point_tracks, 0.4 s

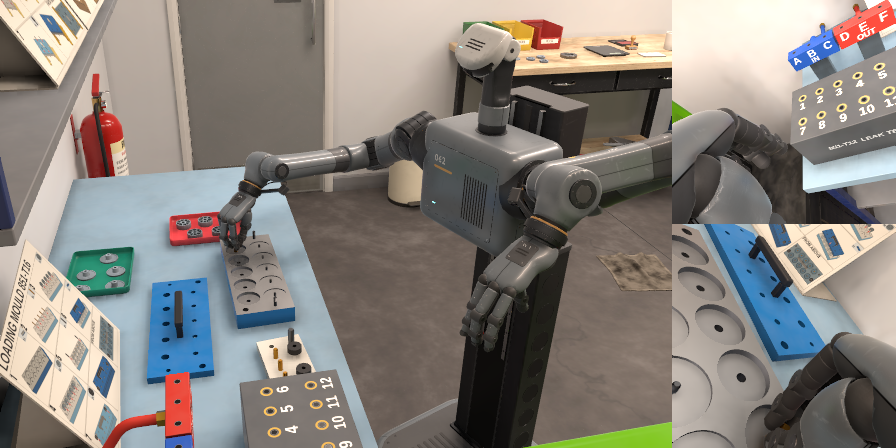R -267 53 1781, -8 91 41, -63 27 -73, 0, tips 17 37 123, 24 52 125, 6 54 124, -14 42 56. L 250 145 1022, 0 89 46, 79 -28 54, 96, tips 17 13 122, 29 -106 123, 6 -107 125, -18 -107 121. Base. Camera 928, 1 -89 -46
0: (236.4, 201.4, 1.732)
1: (238.4, 241.5, 1.789)
2: (232.9, 243.7, 1.774)
3: (0.017, 0.037, 0.123)
4: (0.024, 0.052, 0.125)
5: (0.006, 0.054, 0.124)
6: (-0.014, 0.042, 0.056)
10: (506.7, 249.8, 0.966)
11: (521.0, 304.2, 1.053)
12: (471.4, 331.0, 0.991)
13: (0.017, 0.013, 0.122)
14: (0.029, -0.106, 0.123)
15: (0.006, -0.107, 0.125)
16: (-0.018, -0.107, 0.121)
base: (0.000, 0.000, 0.000)

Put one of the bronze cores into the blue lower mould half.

0: (236.8, 203.1, 1.735)
1: (238.8, 243.1, 1.791)
2: (233.3, 245.3, 1.777)
3: (0.016, 0.045, 0.120)
4: (0.024, 0.049, 0.124)
5: (0.006, 0.048, 0.121)
6: (-0.013, 0.042, 0.057)
10: (506.8, 249.7, 0.966)
11: (521.2, 304.1, 1.053)
12: (471.5, 331.0, 0.990)
